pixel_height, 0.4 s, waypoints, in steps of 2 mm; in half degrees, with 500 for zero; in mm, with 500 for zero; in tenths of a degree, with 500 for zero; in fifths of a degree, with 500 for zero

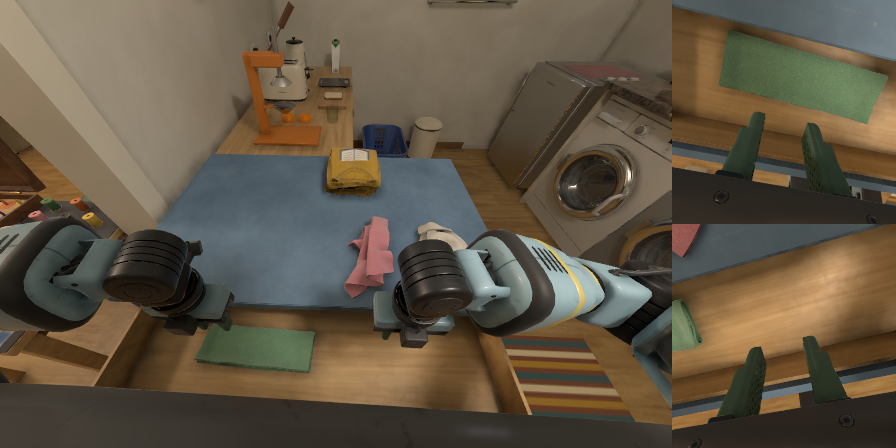R 115 457 136, 0 100 0, 100 0 -6, 34. L -234 458 155, 0 100 0, 100 0 -5, 34. Base. Head 3 48. Camera 1333, 0 74 67, 100 0 0

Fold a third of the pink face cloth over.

R396332438500500500500 L214322437500500500500 B500491500
